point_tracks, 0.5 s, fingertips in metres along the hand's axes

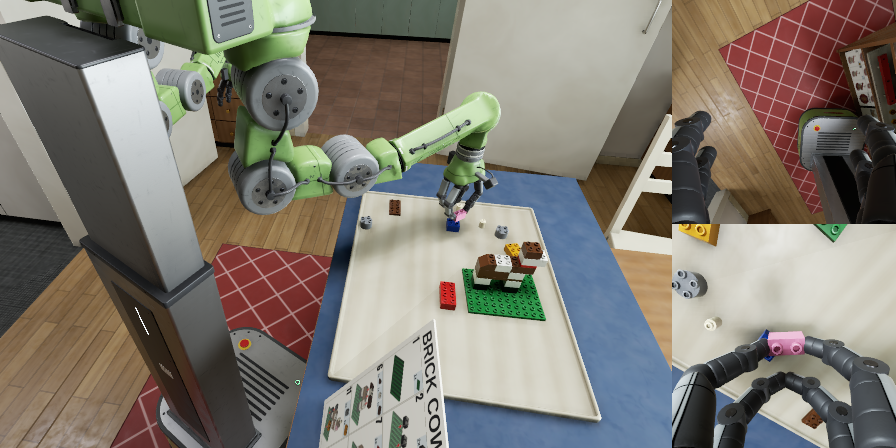R 296 -40 1018, -2 76 65, -87 32 -39, 24, tips 18 -18 146, 18 23 146, -18 6 145, -18 -3 146. L -317 -388 1350, -1 76 65, 81 38 -44, 126, tips 18 74 147, 18 -74 147, -18 -74 147, -18 74 147. Base. Camera 1580, 1 -76 -65
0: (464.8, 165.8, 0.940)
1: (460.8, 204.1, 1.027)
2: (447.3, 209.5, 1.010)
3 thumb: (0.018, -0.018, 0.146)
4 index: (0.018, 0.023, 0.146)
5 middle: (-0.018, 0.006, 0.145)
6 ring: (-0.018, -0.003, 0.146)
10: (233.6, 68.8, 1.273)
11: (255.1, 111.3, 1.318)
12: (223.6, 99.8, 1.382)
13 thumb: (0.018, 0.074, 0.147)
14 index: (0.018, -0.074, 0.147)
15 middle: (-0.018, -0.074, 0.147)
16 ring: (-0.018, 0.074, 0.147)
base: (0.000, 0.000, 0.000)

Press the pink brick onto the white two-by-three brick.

0: (489.1, 161.8, 0.912)
1: (482.2, 204.0, 0.991)
2: (470.6, 204.9, 0.988)
3 thumb: (0.018, 0.014, 0.128)
4 index: (0.018, -0.023, 0.118)
5 middle: (-0.018, -0.034, 0.113)
6 ring: (-0.018, 0.038, 0.111)
10: (233.6, 68.8, 1.272)
11: (255.1, 111.2, 1.318)
12: (223.6, 99.8, 1.382)
base: (0.000, 0.000, -0.001)
